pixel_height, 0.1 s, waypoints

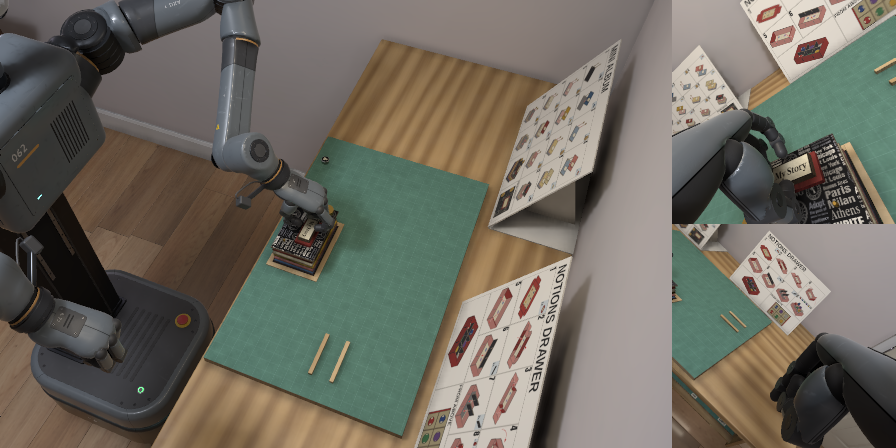R -346 918 428, 0 100 0, 98 0 -21, 0, tips 23 44 80, 23 47 124, 6 44 75, -13 41 66. L -53 1108 800, 5 100 0, -99 5 16, 14, tips 17 -25 107, 26 -67 109, 6 -44 75, -13 -40 67. Base. Camera 1205, 0 81 59, 100 0 0

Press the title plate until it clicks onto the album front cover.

R107350287500500500501t500500500i500499500m500500500r500500500 L308223102500499501493t500496500i500508500m500500499r500500500 B500500500
